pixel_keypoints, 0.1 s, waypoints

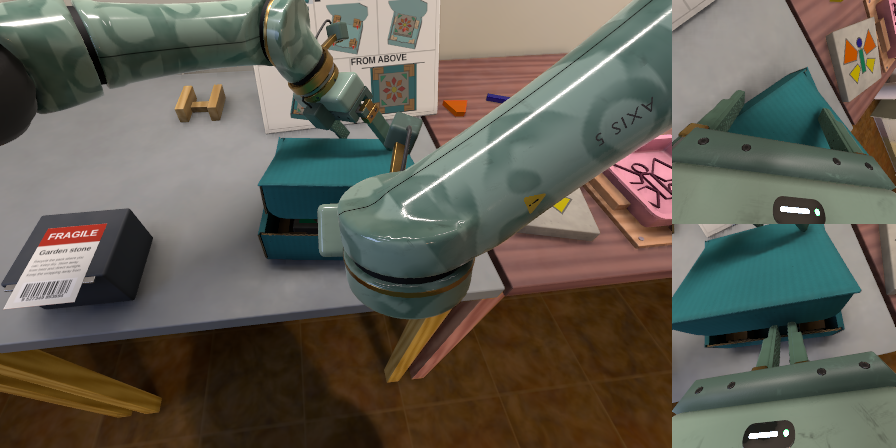R 37 -2 396, -3 -5 100, 100 -4 2, 13. L 48 -147 522, 57 41 71, 63 33 -70, 103. Base. Head 0 52. Camera 409, 0 -61 -79

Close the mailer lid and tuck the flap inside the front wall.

R544519532514511522539510523 L485298498556385504503363505 B500500500 E499500
